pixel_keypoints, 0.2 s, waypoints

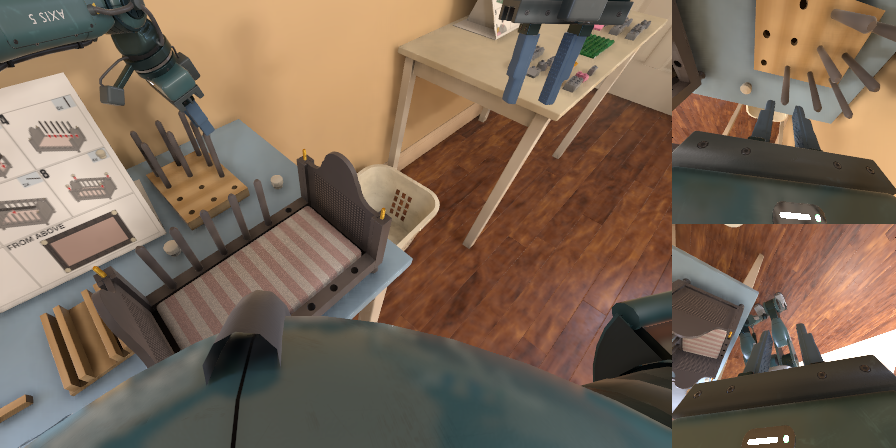R 240 -163 384, -1 79 61, 100 3 -2, 35. L -253 -189 585, 18 46 87, -70 -57 44, 26. Base. Head -12 52. Camera 503, 0 -62 -79

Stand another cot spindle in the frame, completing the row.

R739127501670302501714304501 L332293549366361540378378542 B500500500
